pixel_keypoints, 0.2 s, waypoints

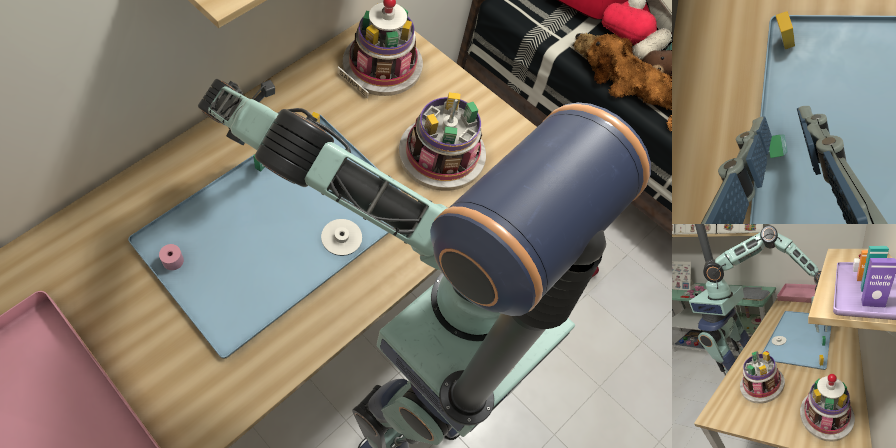R -158 -205 1534, 22 10 97, 86 45 -24, 32. Base. Camera 1374, 2 -49 -87

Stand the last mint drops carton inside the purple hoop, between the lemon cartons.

R402361514414369512431384512
